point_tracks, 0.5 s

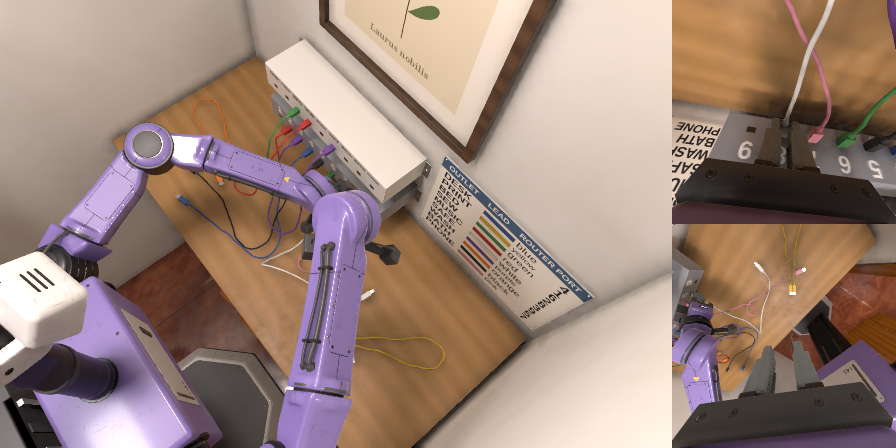R -24 77 859, -18 39 90, -1 91 -40, 27. L 31 -56 1226, 38 5 92, -63 -71 31, 14. Base. Camera 1220, 1 -40 -91
0: (333.6, 242.4, 0.751)
1: (321.6, 254.4, 0.869)
2: (320.9, 279.7, 0.850)
10: (328.5, 195.7, 1.115)
11: (343.1, 196.0, 1.231)
12: (351.8, 205.4, 1.221)
base: (0.000, 0.000, 0.000)

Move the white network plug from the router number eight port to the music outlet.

0: (332.3, 243.1, 0.750)
1: (320.6, 254.9, 0.867)
2: (319.9, 280.3, 0.848)
10: (316.8, 203.1, 1.100)
11: (334.2, 204.9, 1.214)
12: (339.3, 210.6, 1.208)
